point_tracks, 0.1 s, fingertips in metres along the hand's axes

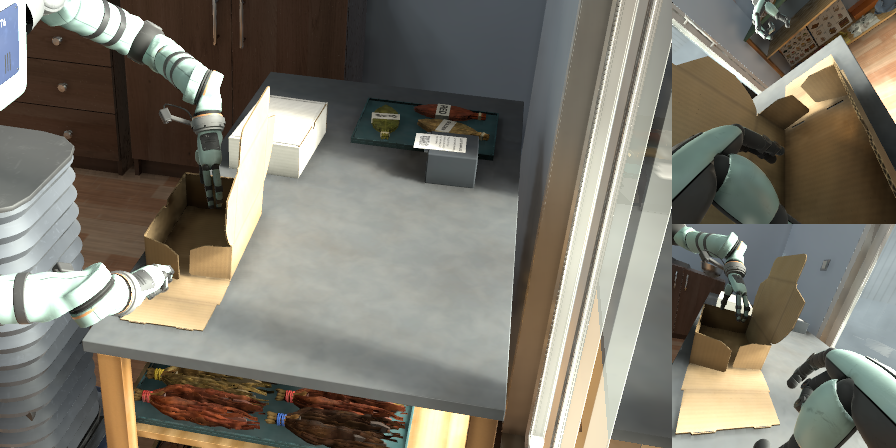R -302 117 1477, -16 46 87, 74 -53 42, 38, tips 13 5 95, 13 74 96, 5 37 62. L -248 -64 1813, -5 86 51, -31 -50 81, 81, tips 13 10 103, 18 -88 104, 3 -90 105. Base. Camera 982, 4 -86 -51
0: (143.1, 265.1, 1.372)
1: (129.2, 307.1, 1.465)
2: (159.1, 286.4, 1.489)
3 thumb: (0.013, 0.005, 0.095)
4 index: (0.013, 0.074, 0.096)
5 middle: (0.005, 0.037, 0.062)
10: (206.3, 134.3, 1.752)
11: (202.5, 178.4, 1.854)
12: (212.9, 202.8, 1.773)
13 thumb: (0.013, 0.010, 0.103)
14 index: (0.018, -0.088, 0.104)
15 middle: (0.003, -0.090, 0.105)
base: (0.000, 0.000, 0.000)

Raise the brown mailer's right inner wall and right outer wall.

0: (143.1, 265.4, 1.372)
1: (129.1, 307.4, 1.465)
2: (159.2, 286.6, 1.489)
5 middle: (0.005, 0.037, 0.063)
10: (205.9, 136.6, 1.748)
11: (201.6, 180.5, 1.850)
12: (213.1, 205.0, 1.770)
14 index: (0.017, -0.089, 0.104)
